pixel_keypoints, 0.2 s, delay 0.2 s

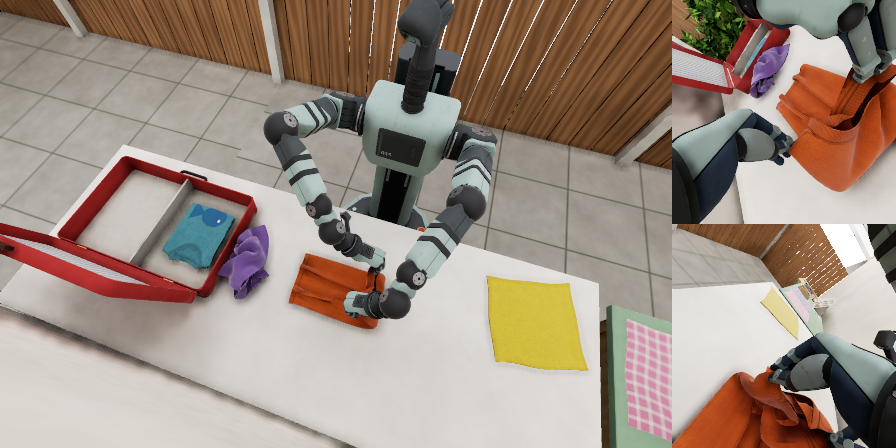R 116 118 1022, 18 52 83, 93 18 -31, 0, tips 13 33 105, 18 43 106, 3 40 106, -10 38 102. L 63 230 963, 10 52 85, 92 27 -27, 0, tips 11 -46 102, 18 -37 103, 2 -42 106, -11 -39 102. Base. Camera 1082, 0 -48 -87

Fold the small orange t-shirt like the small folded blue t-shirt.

R534530500535558500542560500t507543470i496473483m502487492r500501500 L519601500524626500517622500t508467475i497520487m503515491r500500500 B505402500
